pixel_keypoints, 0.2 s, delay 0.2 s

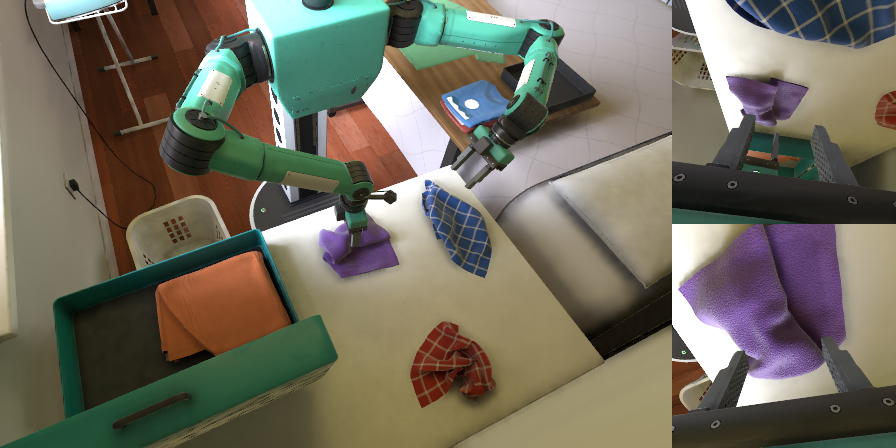R 40 16 1166, -2 55 83, 23 81 -54, 74. L 330 -127 1121, -54 64 54, 41 77 -49, 56. Base. Camera 1847, 3 -55 -84

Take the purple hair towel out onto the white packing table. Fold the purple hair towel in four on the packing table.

R503464479502484480500524482 L660375500
